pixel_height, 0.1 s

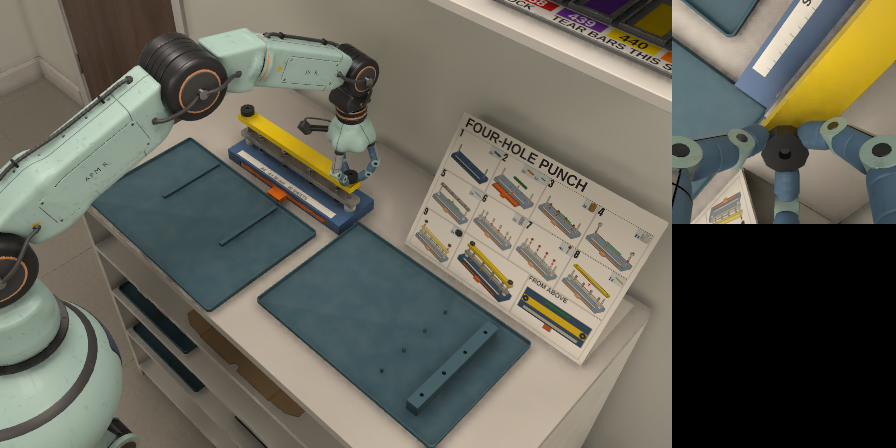R 27 996 1081, 0 100 -1, 58 0 81, 24, tips 0 -20 146, 19 8 146, -16 12 146. Base. Camera 1125, 0 73 69, 100 0 0

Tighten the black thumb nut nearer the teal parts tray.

R349173129500506500485t501521489i469489482m524478481
